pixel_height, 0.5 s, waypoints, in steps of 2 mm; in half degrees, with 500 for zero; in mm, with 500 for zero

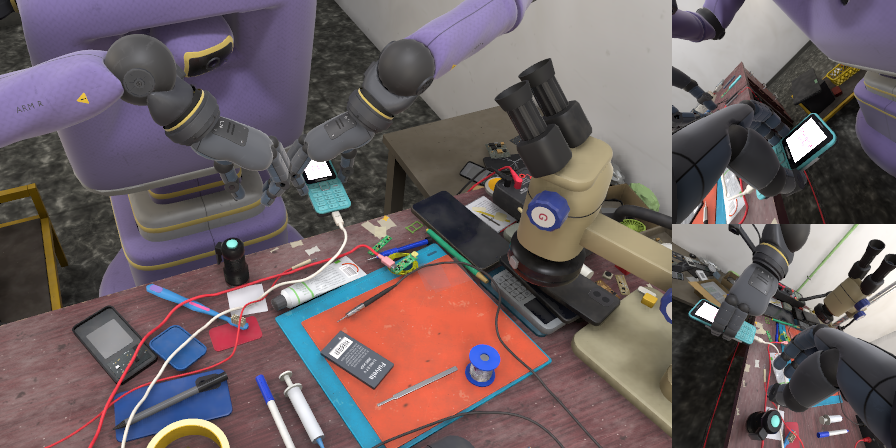R -99 532 605, 0 100 1, 100 0 -3, 20, tips 17 23 106, 26 58 107, 7 58 107. L -17 610 719, -6 100 -1, 94 6 33, 47, tips 17 -10 105, 26 -72 106, 7 -72 106. Camera 1413, 0 70 72, 100 0 0

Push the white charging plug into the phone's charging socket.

R151187458500515500501t500499500 L319181428491493495485t500481497i500513498m500507499
